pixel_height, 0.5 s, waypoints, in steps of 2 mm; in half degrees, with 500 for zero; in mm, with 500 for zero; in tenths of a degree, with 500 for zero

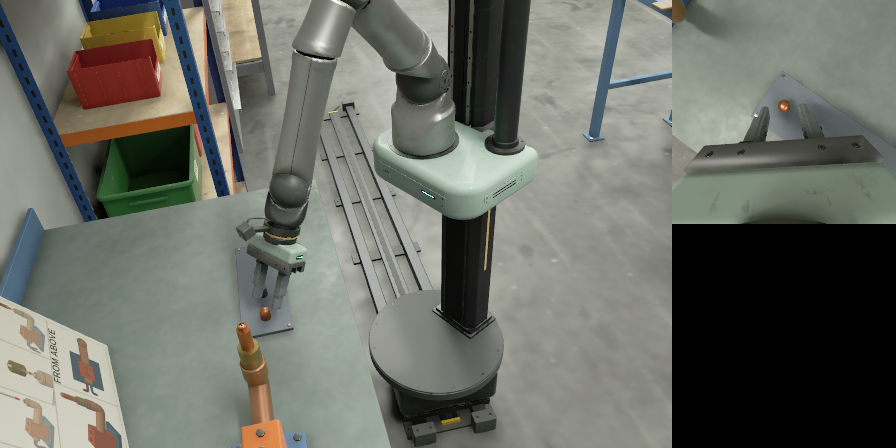R -217 829 823, -31 87 -37, -76 0 65, 42. Base. Camera 1731, -6 62 78, 99 10 0

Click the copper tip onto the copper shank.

R264309439500500500500 B500500500
